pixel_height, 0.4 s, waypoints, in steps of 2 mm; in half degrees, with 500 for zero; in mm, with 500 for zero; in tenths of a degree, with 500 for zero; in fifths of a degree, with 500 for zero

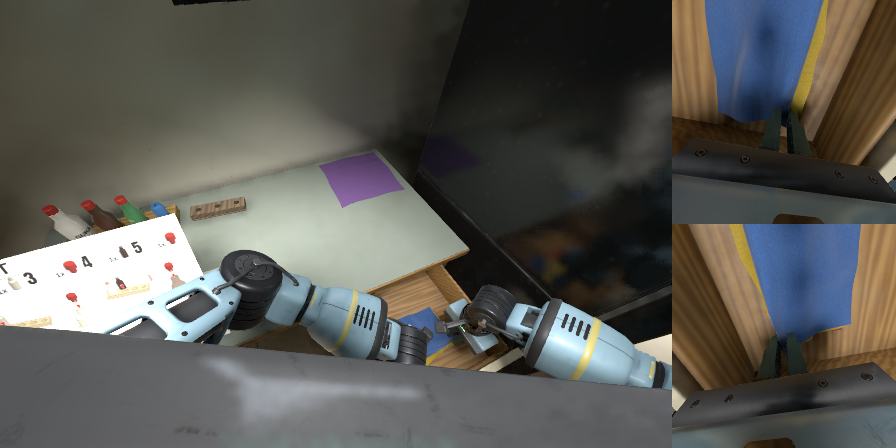R 319 702 192, 1 100 1, -40 0 92, 10. L 131 701 109, 0 100 -1, 39 -1 -92, 10. Base. Head 5 50. Camera 1406, 0 77 64, 100 0 0

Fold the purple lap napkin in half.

R453336352500500500510 L388372353500500500510
